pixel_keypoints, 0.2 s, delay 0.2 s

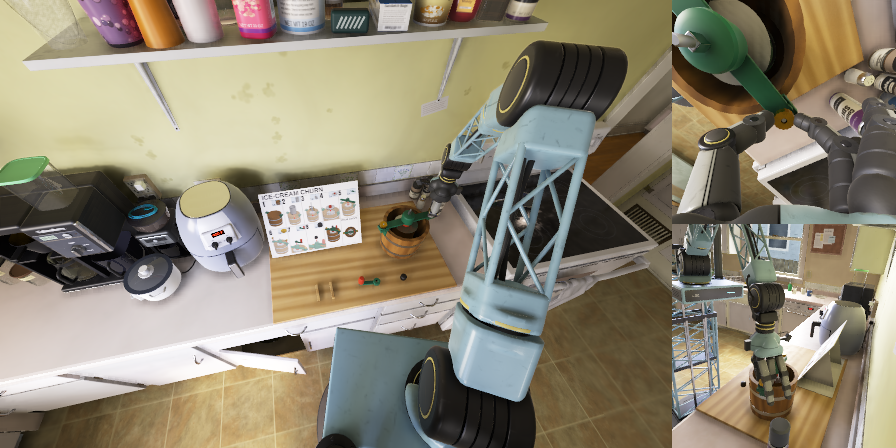R 407 -62 1060, 2 57 82, 38 -76 53, 24, tips 0 -24 176, 30 107 170, 0 23 178, -30 108 169. Camera 1027, 0 -60 -80

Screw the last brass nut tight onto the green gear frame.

R603446502592477509598475492t500507497i500493504m500490497r500490506
